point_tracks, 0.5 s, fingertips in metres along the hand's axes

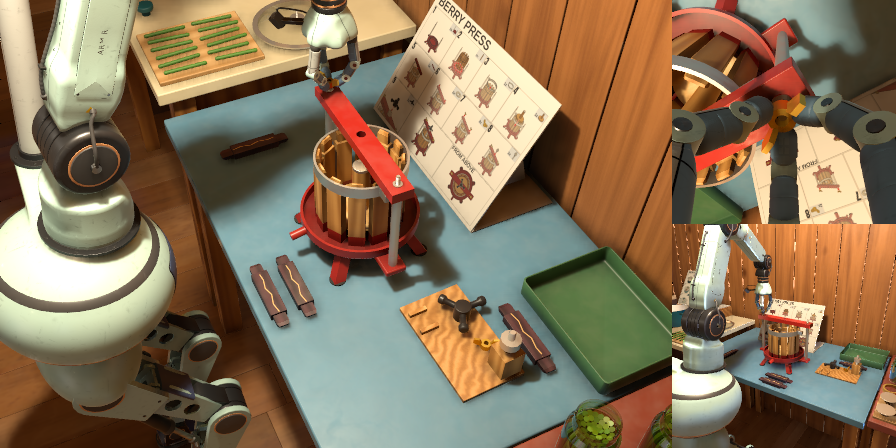R -10 -260 1409, 1 67 74, 61 -59 53, 12, tips 0 -16 146, 13 6 146, -10 6 146. Base. Camera 1136, -1 -68 -73
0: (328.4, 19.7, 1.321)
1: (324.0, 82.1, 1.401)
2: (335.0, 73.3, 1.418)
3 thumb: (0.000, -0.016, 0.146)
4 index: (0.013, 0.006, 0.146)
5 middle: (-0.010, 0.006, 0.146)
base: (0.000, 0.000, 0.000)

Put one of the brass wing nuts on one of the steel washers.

0: (328.8, 23.9, 1.327)
1: (326.5, 84.2, 1.411)
2: (333.3, 78.7, 1.421)
3 thumb: (0.000, -0.006, 0.141)
4 index: (-0.001, -0.004, 0.138)
5 middle: (-0.002, 0.001, 0.142)
